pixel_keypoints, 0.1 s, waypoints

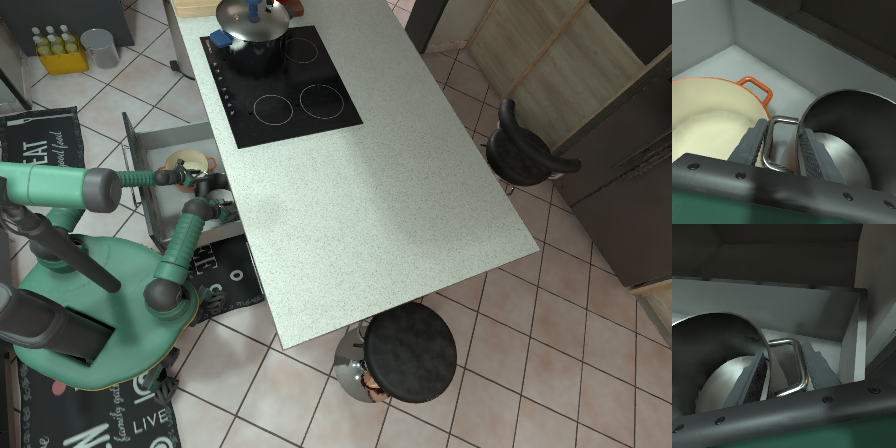R -516 -87 1864, 36 -18 92, 74 66 -16, 48. L -695 -251 1902, 37 -16 91, 73 67 -18, 47. Base. Camera 1865, 18 -42 -89

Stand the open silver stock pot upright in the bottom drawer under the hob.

R383478501392465502405482500 L349429501372436500360418502 B500500500
